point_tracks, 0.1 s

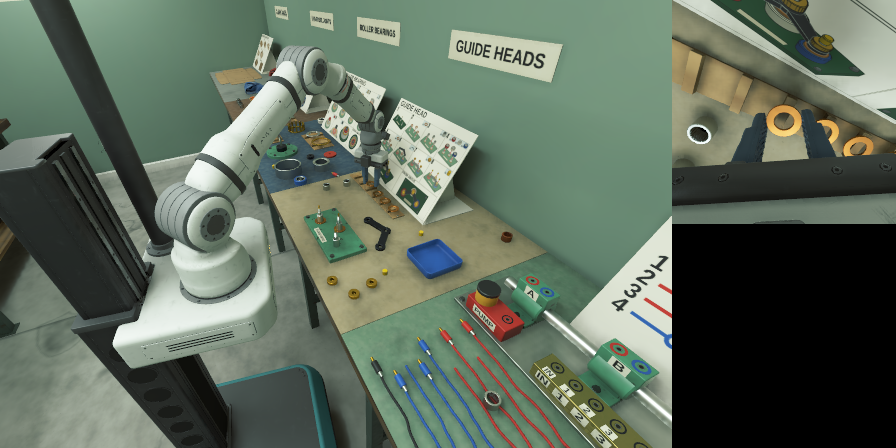R 128 -155 1205, 7 80 59, 81 30 -50, 36. Base. Camera 637, -6 -80 -59
0: (370.1, 149.7, 1.134)
1: (363.7, 178.6, 1.219)
2: (376.9, 182.3, 1.191)
base: (0.000, 0.000, 0.000)

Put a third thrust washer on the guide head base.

0: (369.8, 137.9, 1.107)
1: (364.6, 168.7, 1.189)
2: (375.4, 171.6, 1.166)
